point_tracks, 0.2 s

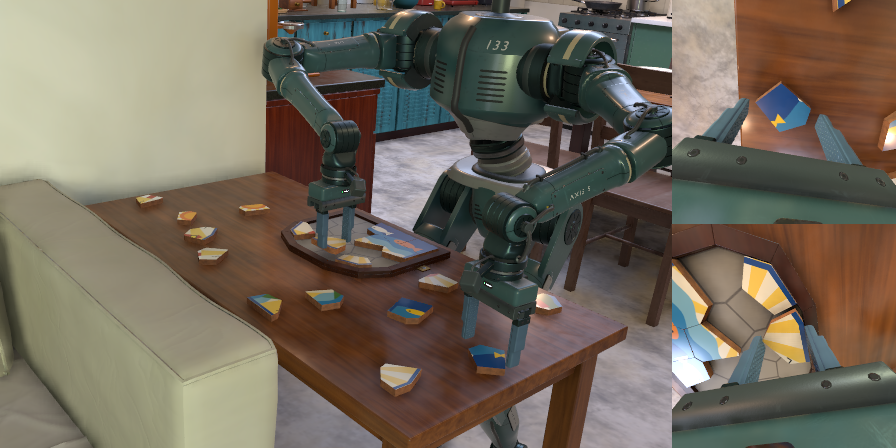R -3 29 1495, -5 93 35, -77 19 -61, 52. L 237 185 1148, -6 93 36, -55 -33 76, 85. Base. Camera 605, 5 -93 -35
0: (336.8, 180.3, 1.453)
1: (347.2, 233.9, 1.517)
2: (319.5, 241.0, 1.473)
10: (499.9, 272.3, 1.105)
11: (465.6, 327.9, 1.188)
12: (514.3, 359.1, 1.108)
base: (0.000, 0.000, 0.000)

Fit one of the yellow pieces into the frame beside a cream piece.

0: (336.9, 180.5, 1.452)
1: (346.1, 234.4, 1.515)
2: (321.1, 241.0, 1.475)
10: (500.2, 272.5, 1.105)
11: (466.0, 328.4, 1.188)
12: (514.6, 359.4, 1.108)
